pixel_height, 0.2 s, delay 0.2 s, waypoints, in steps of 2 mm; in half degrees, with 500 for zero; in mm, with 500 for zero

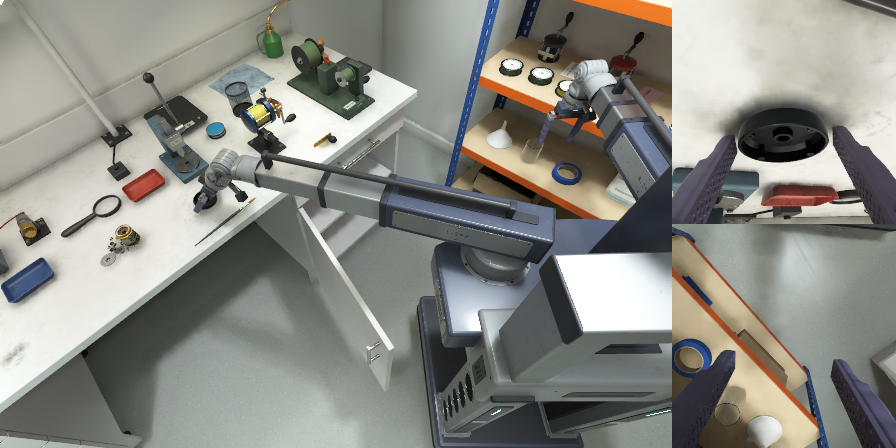R 644 869 908, 0 100 0, -100 0 2, 80. L -473 818 699, -58 78 22, -35 0 -94, 80. Camera 1736, -7 81 58, 100 9 0

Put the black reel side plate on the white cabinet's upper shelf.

R555138433 L204197459500500501494
